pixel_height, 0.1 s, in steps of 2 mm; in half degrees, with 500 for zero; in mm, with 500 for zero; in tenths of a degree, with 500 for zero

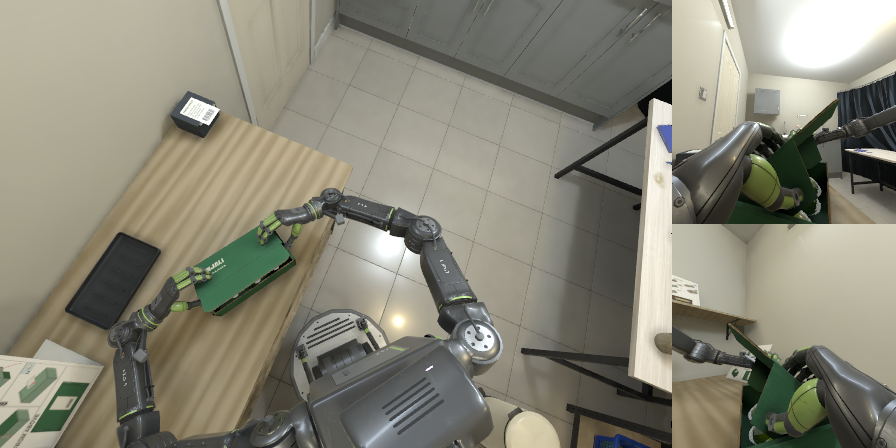R -105 893 230, -52 41 -75, -71 -70 11, 62, tips 15 9 124, 21 87 125, 4 86 125, -12 82 122, -28 84 109. L -278 892 102, 87 40 29, -9 71 -70, 62, tips 15 -9 125, 21 -86 125, 4 -86 125, -12 -82 121, -27 -84 109. Base. Camera 1885, 8 94 32, 100 -9 0

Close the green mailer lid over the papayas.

R273245494503500503482t500505500i500493500m500496500r500496500l500497500 L207288494503500503496t500499500i500504500m500502500r500502500l500502500 B500500500
